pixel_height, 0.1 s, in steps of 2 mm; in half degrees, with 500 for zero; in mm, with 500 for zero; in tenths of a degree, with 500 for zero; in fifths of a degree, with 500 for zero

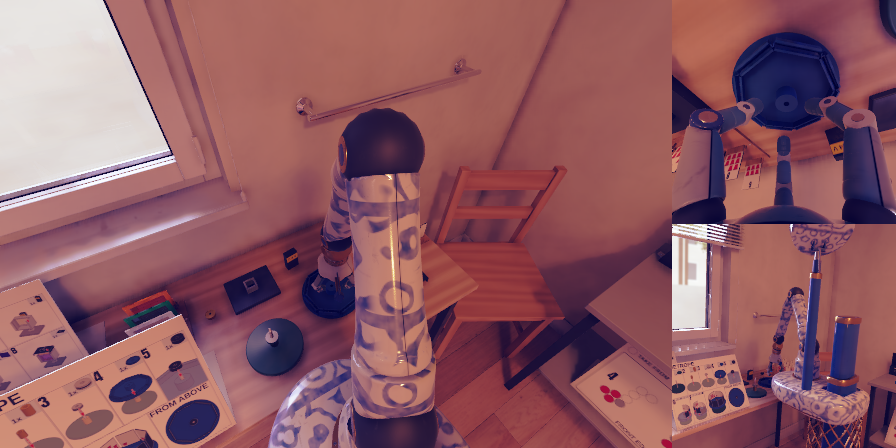R -6 735 491, -4 98 20, -91 -12 40, 55, tips 0 -36 147, 31 18 146, -31 17 146. Base. Head -29 46. Camera 1549, 0 72 69, 100 0 0

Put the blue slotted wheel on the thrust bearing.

R332279400491500499500t500500500i499500500m500500500 B500500500
